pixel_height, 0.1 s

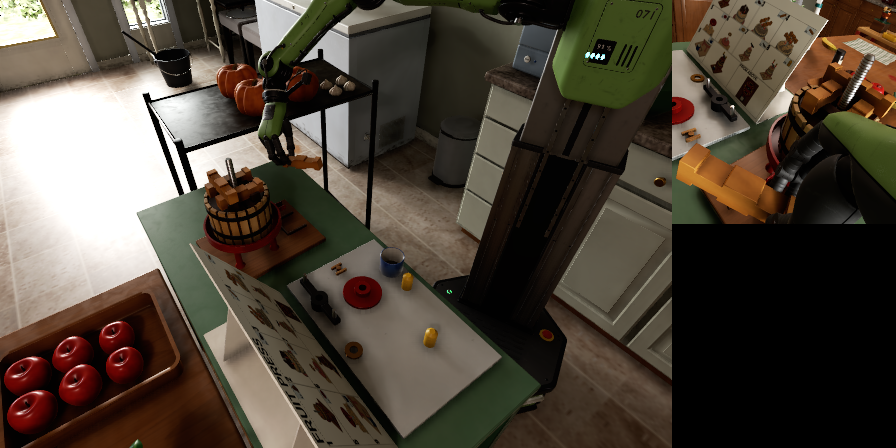R -133 576 874, 28 96 -9, -41 4 -91, 16, tips 14 31 124, 24 62 125, 6 62 125, -10 43 56. Base. Camera 771, -1 68 73, 100 2 0

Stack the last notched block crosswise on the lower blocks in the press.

R271152224500514501485t502524491i498488496m499488495r500500500 B500500500
